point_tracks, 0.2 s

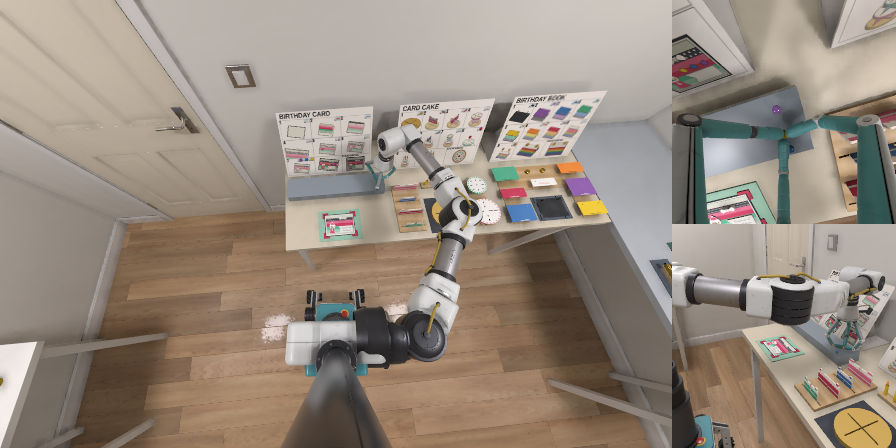R 201 -202 1096, 0 35 94, 74 63 -24, 6, tips 0 -7 166, 9 4 167, -9 5 167. Base. Camera 985, 0 -36 -93
0: (380.7, 167.4, 0.984)
1: (374.1, 180.2, 1.099)
2: (378.1, 183.3, 1.093)
3: (0.000, -0.007, 0.166)
4: (0.009, 0.004, 0.167)
5: (-0.009, 0.005, 0.167)
base: (0.000, 0.000, 0.000)

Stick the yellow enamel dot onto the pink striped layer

0: (380.8, 166.9, 0.981)
1: (374.6, 180.2, 1.095)
2: (377.8, 182.6, 1.091)
3: (0.000, -0.002, 0.163)
4: (0.000, 0.001, 0.162)
5: (0.000, 0.001, 0.162)
